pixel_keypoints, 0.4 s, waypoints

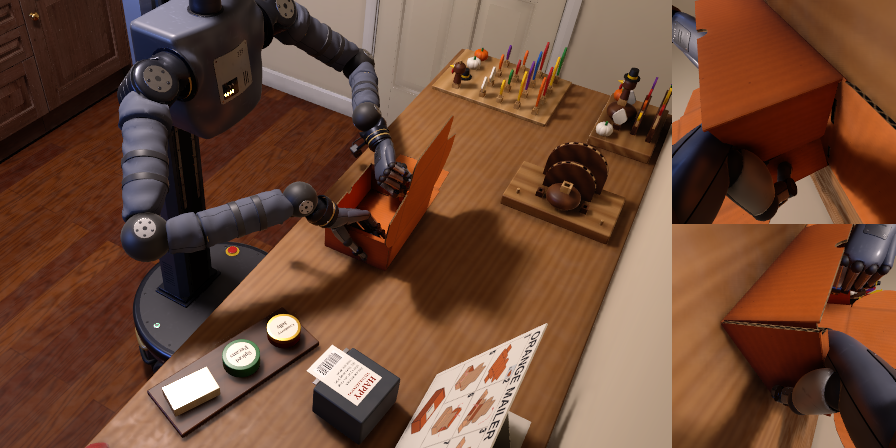R 62 65 1530, 48 84 25, 51 -50 70, 8, tips 15 42 125, 21 67 124, 4 65 125, -12 64 121, -27 89 109. L 185 -79 1659, 82 58 4, 43 -65 63, 0, tips 17 -36 107, 20 -50 107, 6 -46 63, -10 -43 56, -22 -42 51. Base. Camera 1118, 6 -73 -68

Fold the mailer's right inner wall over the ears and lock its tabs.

R495482507524549507528541503t499513495i500501500m500497499r500500500l500501500 L535410501577448501574456501t500481489i504518484m500500500r500501500l500500500 B500500500
